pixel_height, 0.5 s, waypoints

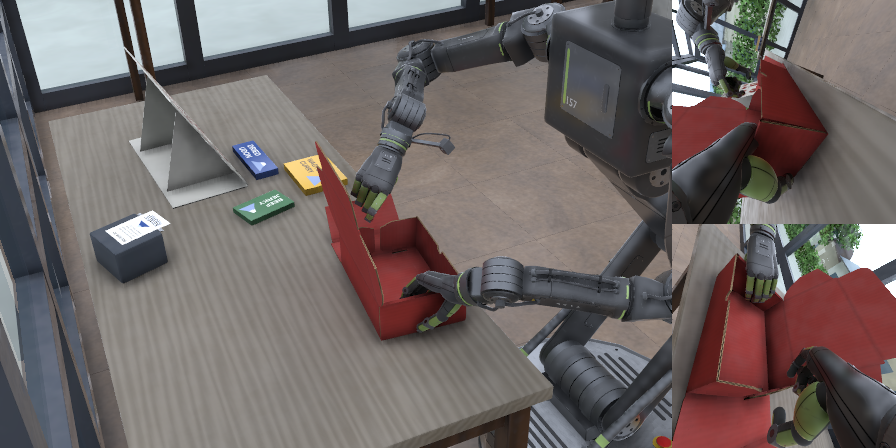R 14 882 1404, -35 94 -3, -27 -13 -96, 28, tips 16 17 107, 16 77 108, 6 43 74, -10 40 66, -21 39 59. L 93 956 1152, -54 84 -4, 29 14 -95, 5, tips 11 -35 123, 20 -55 123, 3 -56 126, -12 -60 121, -28 -61 109. Base. Camera 975, -4 54 84, 100 7 0

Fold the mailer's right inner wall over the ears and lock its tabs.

R364188123485521503499t500499499i500500500m500500499r500500500l499500501 L422329000499501500495t505489497i500502499m501507497r500499500l500501500 B500500500
